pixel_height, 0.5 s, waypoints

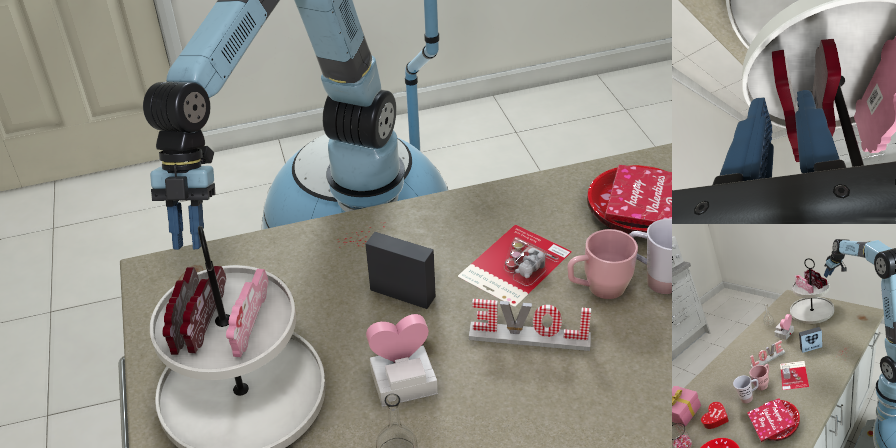R -351 1031 1189, -4 88 -47, 100 0 -9, 23. Camera 1321, -6 65 76, 100 10 0

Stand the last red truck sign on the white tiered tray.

R190209315500500500558
